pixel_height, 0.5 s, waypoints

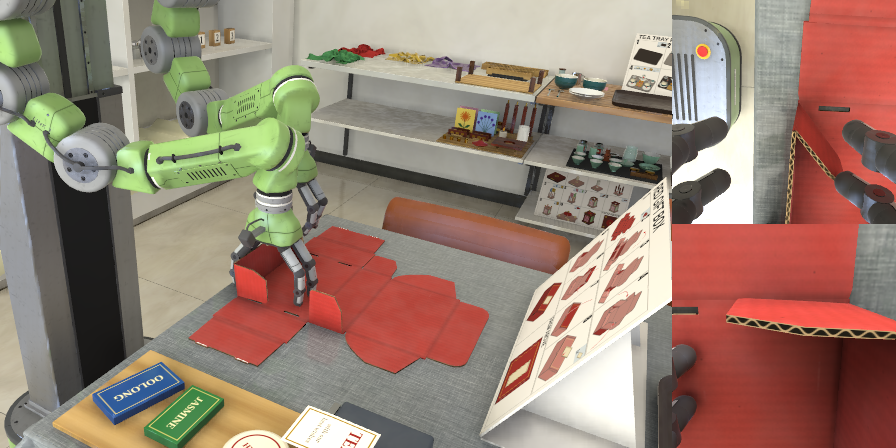R -78 535 886, 0 100 0, -90 0 43, 106, tips 18 -62 146, 18 60 147, -18 59 147, -18 -68 146. L -59 480 1038, 0 100 0, 90 0 -43, 70, tips 19 43 145, 18 -43 145, -18 -43 145, -18 42 145. Base. Camera 551, 3 42 91, 100 -6 0

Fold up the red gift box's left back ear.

R269288005503500505498t500502501i500500500m500500500r500502501 L331211094480409502482t500496495i500507491m500507491r500499498 B500500500
